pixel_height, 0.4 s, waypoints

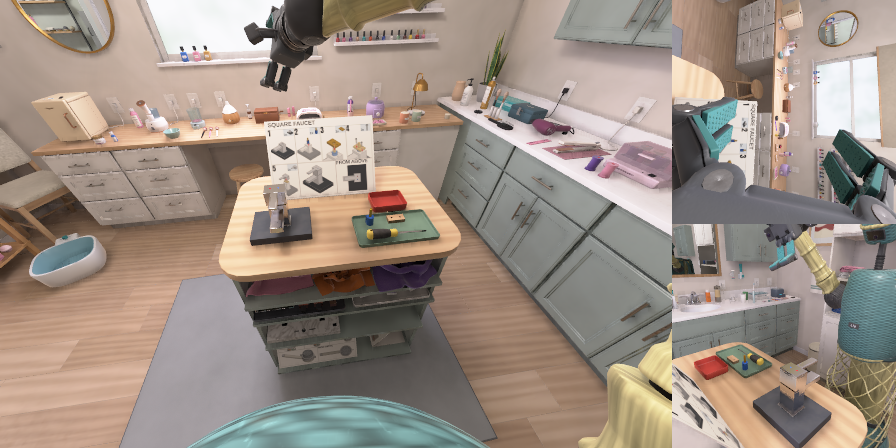R -152 73 696, -49 35 80, 18 -86 48, 112. Base. Camera 562, -1 65 76, 100 2 0

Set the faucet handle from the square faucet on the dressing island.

R269080442459541532500 B500500500
